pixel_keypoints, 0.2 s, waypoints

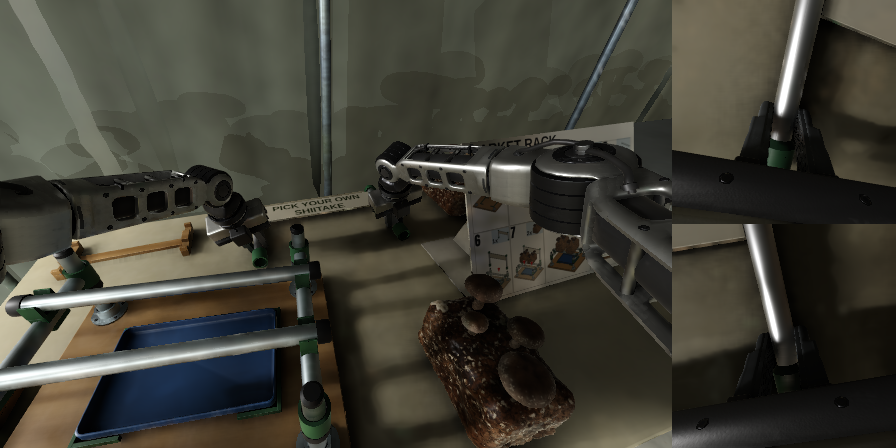R 148 -10 713, 16 52 84, 93 -37 5, 21. L -179 47 638, 16 52 84, 93 -36 5, 21. Base. Camera 444, 0 -80 -60

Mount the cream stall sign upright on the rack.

R558441486553488489561484487 L396477484425519486417524488 B500500500
